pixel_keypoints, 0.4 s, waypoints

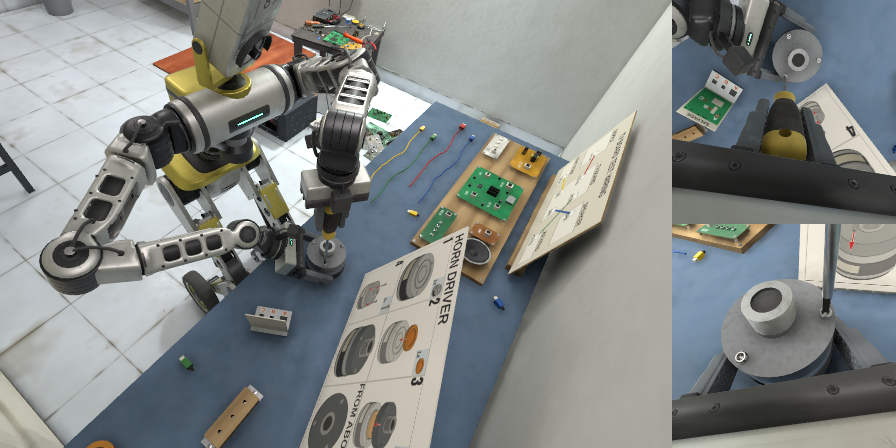R -26 85 880, 81 31 50, 9 78 -62, 92. L -11 -4 710, -10 63 77, 96 -15 25, 33. Base. Camera 1538, 10 -63 -77

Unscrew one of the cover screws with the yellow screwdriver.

R444533501486526498490583503 L500426502501502483486487520 B500500500
